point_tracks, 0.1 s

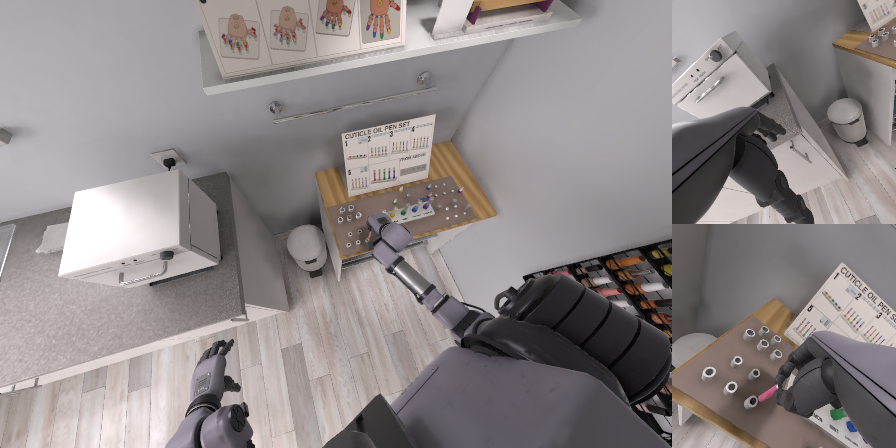R 148 30 918, 0 39 92, -30 -88 37, 0, tips 14 37 124, 21 56 125, 5 43 67, -11 40 59, -27 38 54. L -290 395 625, 0 40 92, 41 84 -36, 96, tips 15 12 123, 26 -105 124, 5 -106 125, -16 -106 122, -40 -102 103. Base. Camera 960, 0 -40 -92
0: (375.9, 218.3, 0.808)
1: (371.9, 232.6, 0.914)
2: (370.1, 228.2, 0.922)
3: (0.014, 0.037, 0.124)
4: (0.021, 0.056, 0.125)
5: (0.005, 0.043, 0.067)
6: (-0.011, 0.040, 0.059)
7: (-0.027, 0.038, 0.054)
10: (208.6, 373.9, 0.515)
11: (236.1, 387.4, 0.604)
12: (226.2, 342.9, 0.646)
13: (0.015, 0.012, 0.123)
14: (0.026, -0.105, 0.124)
15: (0.005, -0.106, 0.125)
16: (-0.016, -0.106, 0.122)
17: (-0.040, -0.102, 0.103)
base: (0.000, 0.000, 0.000)

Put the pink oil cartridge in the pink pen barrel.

0: (381.6, 207.8, 0.788)
1: (376.8, 223.6, 0.894)
2: (375.0, 219.3, 0.902)
3: (0.017, 0.047, 0.121)
4: (0.020, 0.047, 0.121)
5: (0.005, 0.043, 0.065)
6: (-0.011, 0.041, 0.058)
7: (-0.027, 0.039, 0.053)
10: (208.9, 373.6, 0.515)
11: (236.3, 387.1, 0.604)
12: (226.4, 342.7, 0.646)
